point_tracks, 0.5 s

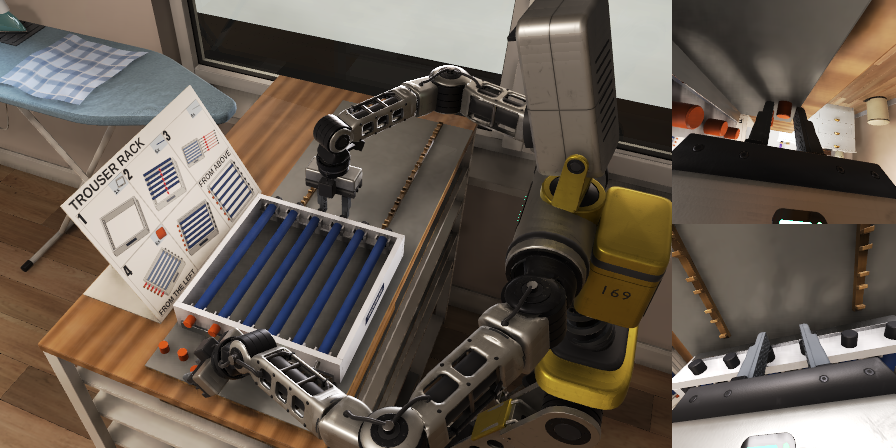R -3 -29 1469, 1 71 70, 92 27 -29, 42. L -253 265 1215, -59 30 75, -47 62 -63, 28. Base. Camera 1063, -2 -71 -70
0: (332.6, 167.6, 1.385)
1: (320.7, 206.1, 1.478)
2: (346.4, 213.5, 1.460)
10: (226.7, 359.3, 1.125)
11: (187.6, 379.4, 1.200)
12: (203.5, 359.4, 1.230)
base: (0.000, 0.000, 0.000)

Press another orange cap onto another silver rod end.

0: (332.3, 168.1, 1.384)
1: (320.3, 206.7, 1.476)
2: (346.1, 214.1, 1.459)
10: (226.7, 359.3, 1.126)
11: (192.3, 373.5, 1.209)
12: (198.9, 365.1, 1.222)
